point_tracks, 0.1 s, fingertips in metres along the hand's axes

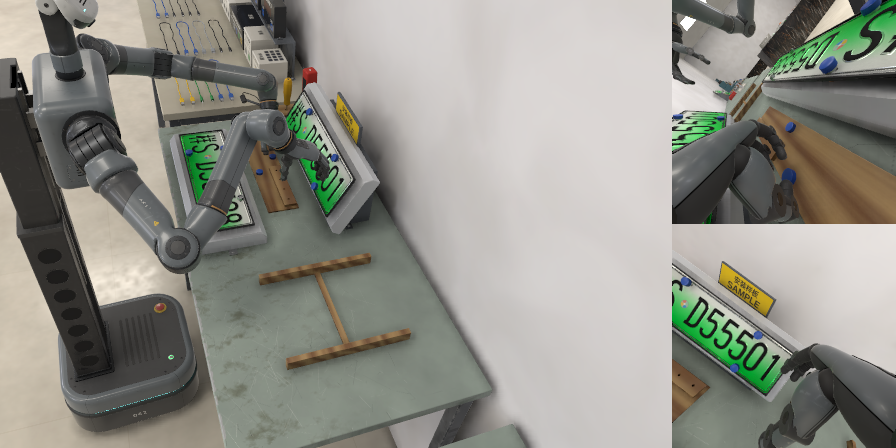R -92 -137 1501, -12 66 75, 92 -21 33, 80, tips 17 -2 124, 28 95 125, 6 95 125, -17 95 121. L -229 -256 1947, 8 76 64, -7 -64 77, 15, tips 17 -24 107, 26 -69 109, 6 -44 75, -13 -40 67. Base. Camera 1209, 9 -72 -69
0: (303.9, 137.0, 1.412)
1: (282.7, 175.0, 1.485)
2: (317.9, 168.2, 1.518)
3 thumb: (0.017, -0.002, 0.124)
4 index: (0.028, 0.095, 0.125)
5 middle: (0.006, 0.095, 0.125)
6 ring: (-0.017, 0.095, 0.121)
10: (263.4, 118.5, 1.870)
11: (269.0, 146.4, 1.961)
12: (268.8, 151.9, 1.933)
13 thumb: (0.017, -0.024, 0.107)
14 index: (0.026, -0.069, 0.109)
15 middle: (0.006, -0.044, 0.075)
16 ring: (-0.013, -0.040, 0.067)
base: (0.000, 0.000, 0.000)

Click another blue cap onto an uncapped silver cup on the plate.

0: (304.1, 137.2, 1.412)
1: (282.9, 175.2, 1.485)
2: (318.1, 168.4, 1.518)
6 ring: (-0.016, 0.095, 0.121)
10: (266.9, 122.6, 1.871)
11: (272.5, 150.1, 1.962)
12: (272.3, 155.8, 1.934)
13 thumb: (0.017, -0.024, 0.108)
